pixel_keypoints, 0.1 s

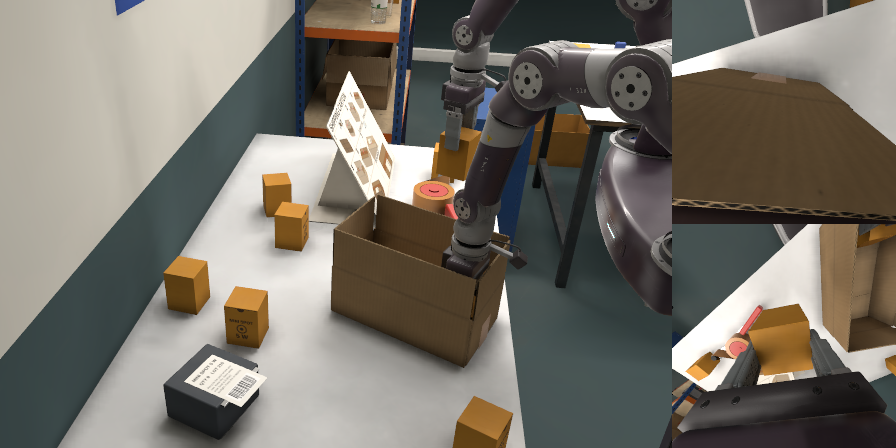R 262 -181 1426, -3 86 51, -56 41 -72, 65. L 240 157 1283, -2 86 50, -55 41 -73, 72. Base. Camera 1630, 3 -86 -51

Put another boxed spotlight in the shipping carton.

R629289500629362498614380502 L632539498 B500500500
